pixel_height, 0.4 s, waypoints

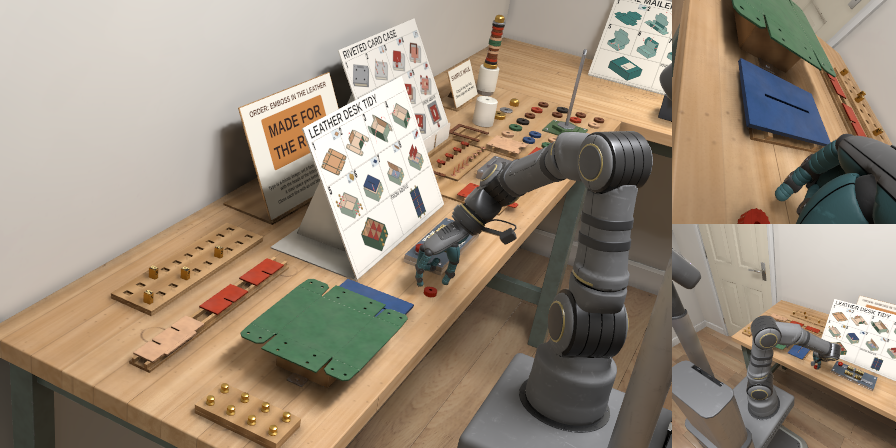R 284 856 1477, 0 100 0, -96 0 -29, 24, tips 13 14 105, 13 64 106, 5 37 63. Base. Camera 887, 6 46 89, 99 -12 0

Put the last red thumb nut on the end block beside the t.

R430287013499499500489t500507500i500490500m501500500
